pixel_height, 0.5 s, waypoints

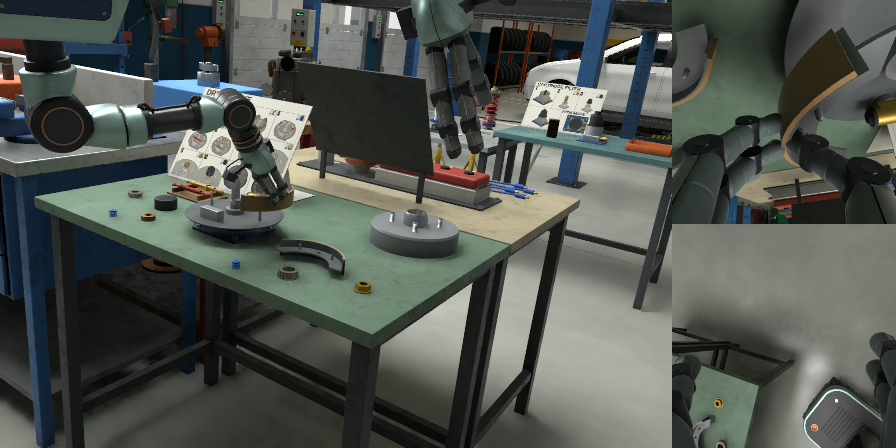R 160 85 683, 44 90 9, -31 25 -92, 126, tips 0 -75 146, 12 74 147, -12 74 147. L -105 375 1312, 35 83 43, -64 -12 76, 0, tips 0 9 145, 12 -8 146, -12 -6 146. Base. Camera 490, 3 31 95, 100 -8 0

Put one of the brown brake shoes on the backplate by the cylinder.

R473115405i500500500m500500500 L258197106500495500500t500472482i500522488m500521488 B500500500
